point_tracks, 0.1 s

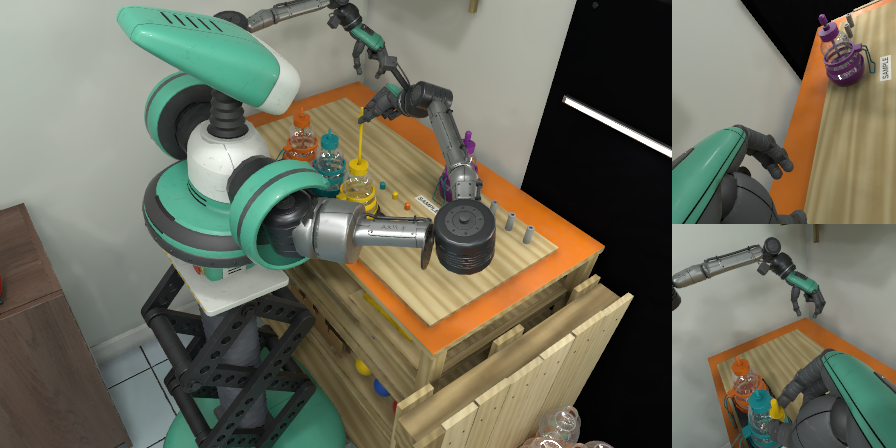R 64 -245 1270, -69 40 60, 22 -67 71, 3, tips 15 35 125, 16 61 126, 6 44 66, -10 42 59, -22 41 53. L 96 -445 1639, -2 75 66, -96 -18 19, 40, tips 15 -19 124, 23 -74 125, 6 -74 125, -10 -40 66, -21 -39 59. Base. Camera 1848, 2 -75 -66
0: (403.7, 85.5, 1.198)
1: (362.4, 117.5, 1.262)
2: (364.3, 112.1, 1.278)
3: (0.015, 0.035, 0.125)
4: (0.016, 0.061, 0.126)
5: (0.006, 0.044, 0.066)
6: (-0.010, 0.042, 0.059)
7: (-0.022, 0.041, 0.053)
10: (370.3, 30.7, 1.560)
11: (358.0, 69.4, 1.645)
12: (378.0, 72.1, 1.633)
13: (0.015, -0.019, 0.124)
14: (0.023, -0.074, 0.125)
15: (0.006, -0.074, 0.125)
16: (-0.010, -0.040, 0.066)
17: (-0.021, -0.039, 0.059)
base: (0.000, 0.000, 0.000)

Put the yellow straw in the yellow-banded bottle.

0: (402.3, 96.7, 1.214)
1: (361.8, 127.4, 1.280)
2: (363.4, 122.6, 1.294)
3: (0.015, 0.040, 0.123)
4: (0.016, 0.056, 0.124)
7: (-0.021, 0.041, 0.053)
10: (370.4, 30.7, 1.560)
11: (358.1, 69.4, 1.645)
12: (378.1, 72.2, 1.633)
13: (0.015, -0.020, 0.124)
14: (0.023, -0.075, 0.125)
16: (-0.011, -0.040, 0.066)
17: (-0.021, -0.040, 0.060)
